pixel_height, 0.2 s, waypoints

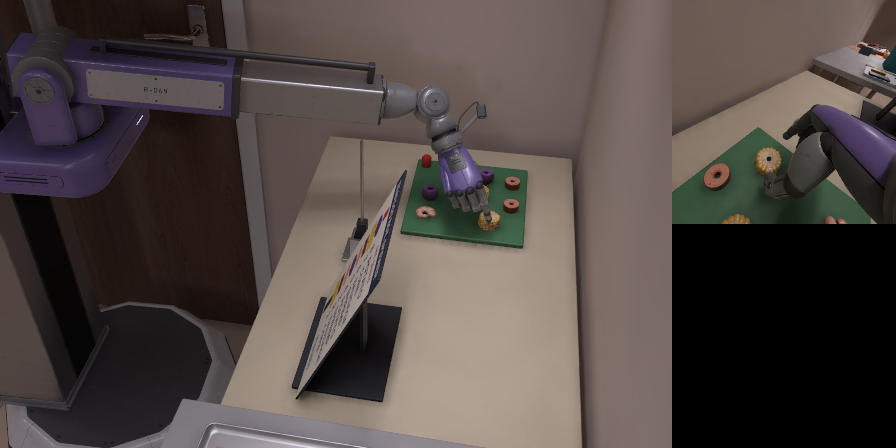R 275 965 1255, 41 91 3, 7 -1 -100, 33, tips 15 12 121, 15 84 123, 7 36 86, -9 32 78, -18 32 70. Base. Camera 1030, -2 63 78, 100 3 0

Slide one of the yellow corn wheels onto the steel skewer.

R484208057500501500499t500500500i500500500m500500500r500500499l500500500 B500500500
